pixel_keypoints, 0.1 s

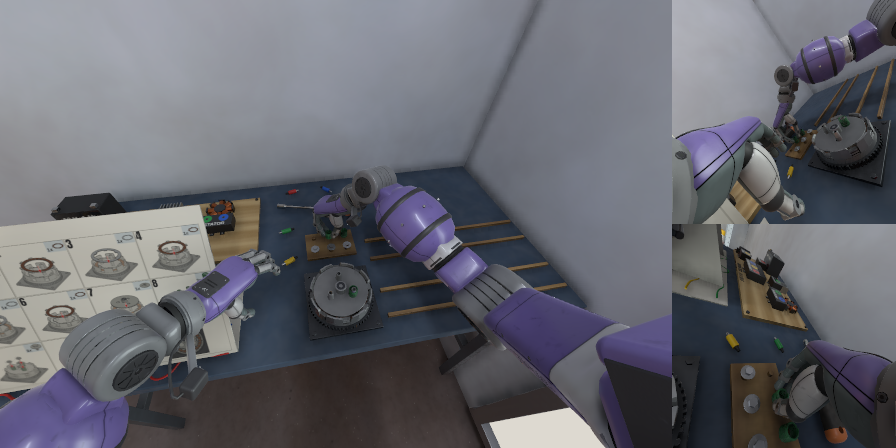R -20 22 670, 0 68 74, -86 -37 34, 12, tips 15 33 124, 24 59 125, 6 61 125, -10 41 62. L -140 125 465, 18 37 91, -44 86 -26, 70, tips 15 -4 125, 21 -89 125, 4 -89 125, -12 -90 122. Base. Camera 540, 0 -68 -74

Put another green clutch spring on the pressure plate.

R490461500495513503489508497t501509498i499496499m500495498r500500497 L387581500411633499438563502t500499500i500500500m500499500r500500500 B500500500
